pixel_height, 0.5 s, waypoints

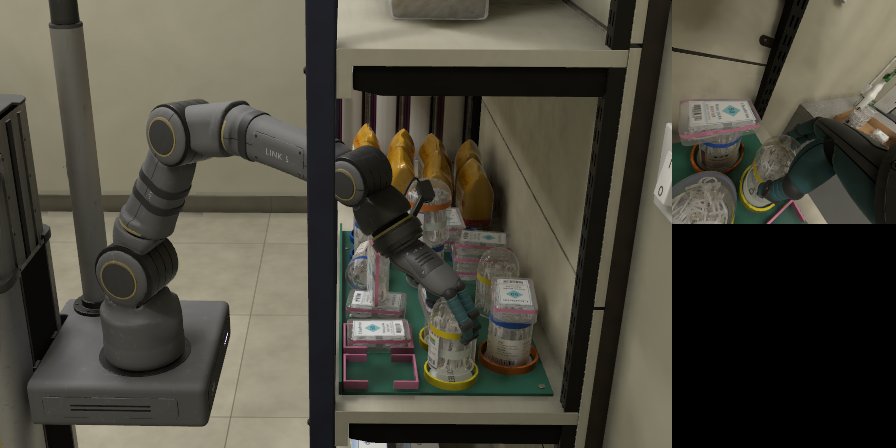R 149 550 956, 30 94 17, 49 0 -87, 53, tips 13 7 105, 18 72 105, 3 72 105. Base. Camera 631, 0 40 92, 100 0 0

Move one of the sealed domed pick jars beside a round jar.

R453332064500500500485t501514499i499491499m500495499 B500500500
